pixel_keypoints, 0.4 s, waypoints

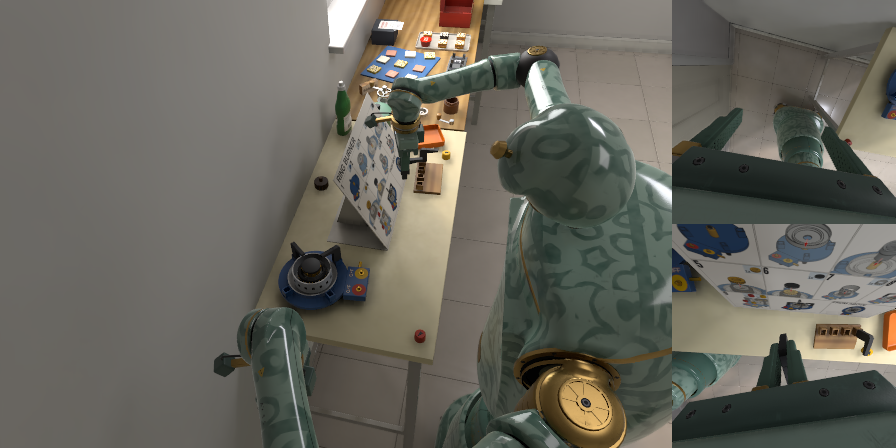R 179 -157 1351, 8 67 74, -6 -74 67, 9. L -70 292 845, 7 67 74, 25 -73 64, 110. Base. Camera 1102, -7 -67 -74

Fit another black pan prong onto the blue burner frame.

R536405437539464444536455440 L445713500468711500444823500 B500500500
